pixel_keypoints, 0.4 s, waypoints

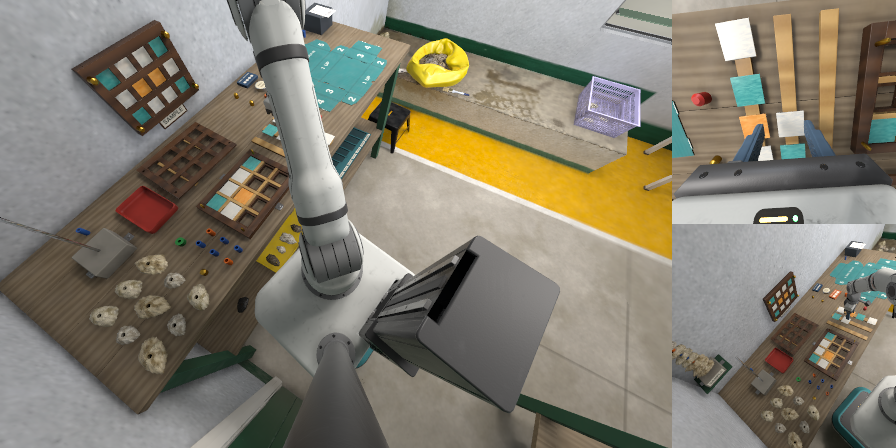R -179 -366 822, 3 43 90, -50 79 -36, 56. Base. Camera 1486, 0 -41 -91

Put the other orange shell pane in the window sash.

R452292540463329535453348536 B500500500
